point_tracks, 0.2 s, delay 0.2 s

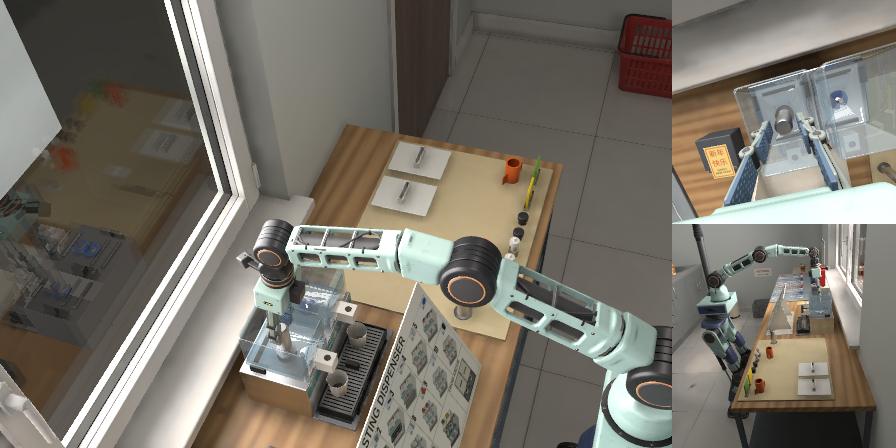R -114 211 1625, -2 63 78, 35 -72 59, 43. Base. Camera 1583, -8 -66 -75
0: (277.7, 292.6, 1.531)
1: (273.9, 337.3, 1.606)
2: (285.9, 312.9, 1.643)
base: (0.000, 0.000, 0.000)

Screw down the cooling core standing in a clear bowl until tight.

0: (276.5, 291.0, 1.530)
1: (283.6, 336.7, 1.603)
2: (276.1, 311.8, 1.642)
